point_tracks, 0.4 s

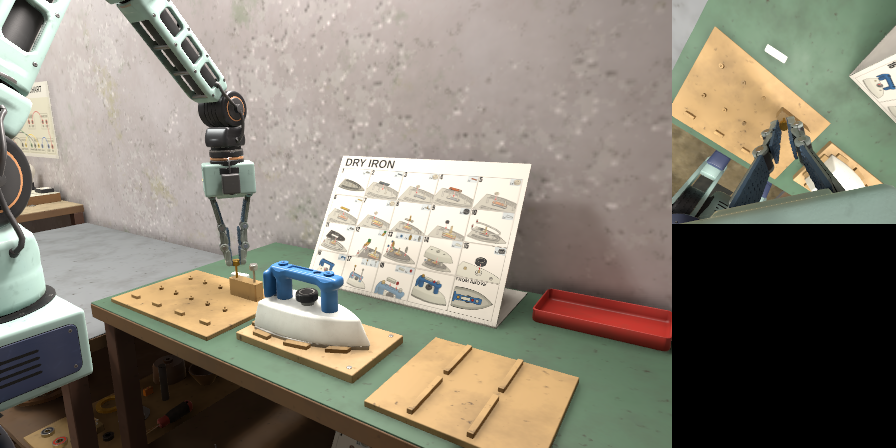R -201 60 941, 4 97 23, 95 -10 29, 13. Base. Camera 1204, -2 -97 -23
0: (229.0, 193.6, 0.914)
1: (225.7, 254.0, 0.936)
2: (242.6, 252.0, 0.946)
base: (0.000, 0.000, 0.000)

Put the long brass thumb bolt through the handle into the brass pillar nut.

0: (229.4, 185.4, 0.910)
1: (228.9, 245.8, 0.935)
2: (239.3, 244.7, 0.941)
